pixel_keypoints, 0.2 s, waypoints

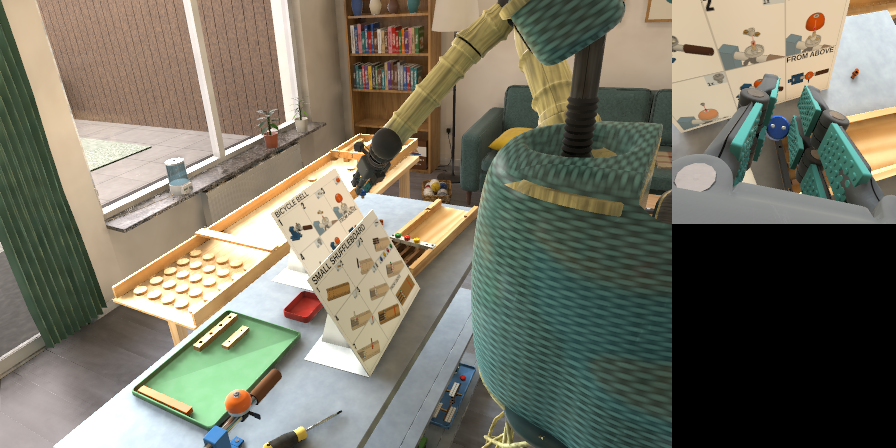R 80 -124 1604, -26 42 87, 88 -27 40, 20. Base. Camera 928, -8 -89 -44

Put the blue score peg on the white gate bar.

R553412517540441521546439515 B500500500
